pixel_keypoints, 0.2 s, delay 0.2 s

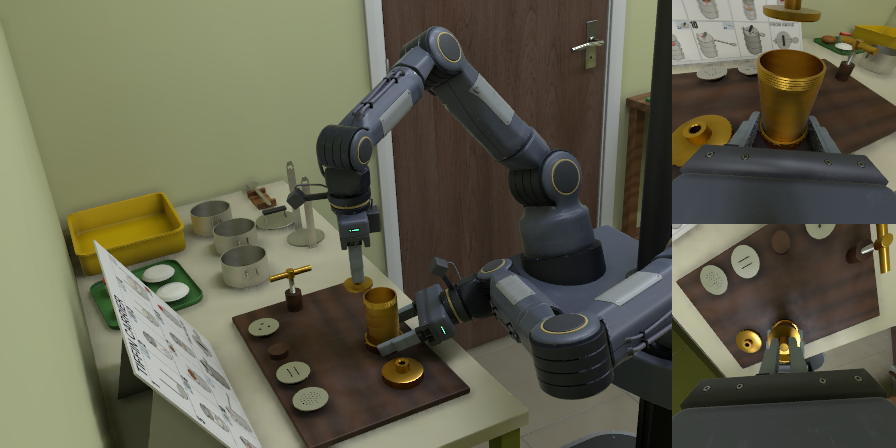R 36 81 1267, 10 90 43, -6 -43 90, 13. L 87 197 1325, -88 42 23, 3 -43 90, 67. Base. Camera 786, -10 -90 -43

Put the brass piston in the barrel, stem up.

R534479504541578509539570500 L609626500547649497549685505
